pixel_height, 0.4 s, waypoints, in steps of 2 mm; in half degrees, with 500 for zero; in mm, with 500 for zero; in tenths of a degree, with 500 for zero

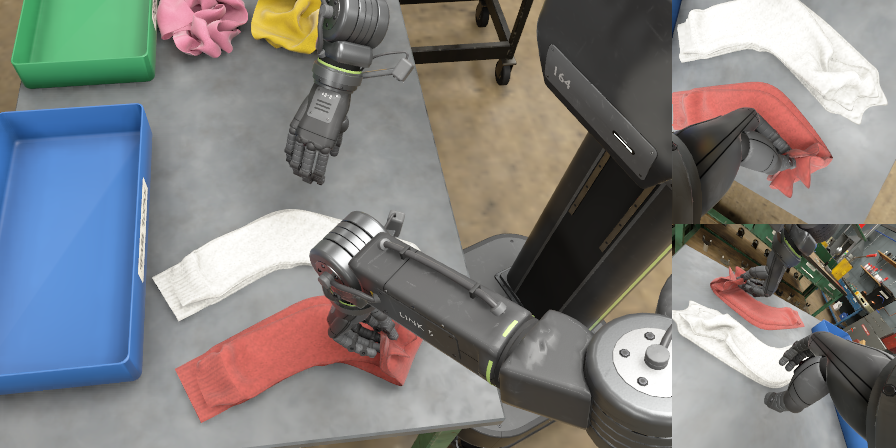R 7 705 536, 0 100 0, -43 0 -90, 40, tips 13 13 104, 17 66 105, 4 66 106, -10 66 102, -23 68 92. L 86 760 308, 64 73 -23, 68 -69 -25, 0, tips 10 -30 106, 14 -41 105, 3 -42 105, -11 -38 103, -23 -40 92. Base. Camera 1626, 3 85 53, 100 -3 0

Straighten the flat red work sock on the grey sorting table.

R325162461500500500501t500499500l500500500 L371331425495500487500t505476491i502513495m501505498r500500500l500500500
